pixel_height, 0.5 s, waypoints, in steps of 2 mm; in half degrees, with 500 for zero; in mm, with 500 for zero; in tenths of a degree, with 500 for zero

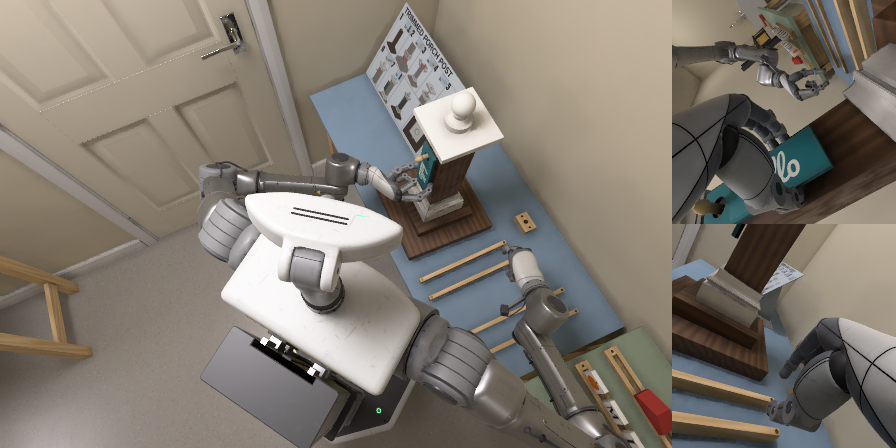R 393 1229 350, -3 93 37, -7 -37 93, 18, tips 15 27 134, 16 75 135, 7 47 80, -11 43 71. L 156 1090 553, 94 -1 35, -35 1 94, 53, tips 13 -15 134, 25 -84 135, 6 -85 135, -11 -46 60. Base. Camera 1997, -7 93 36, 100 8 0

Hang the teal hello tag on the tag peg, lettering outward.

R505260384500500500499t500501500i500500500m500500500r500500500 L421177454500500500503t500502500i500498500m500499500r500500500 B500500500
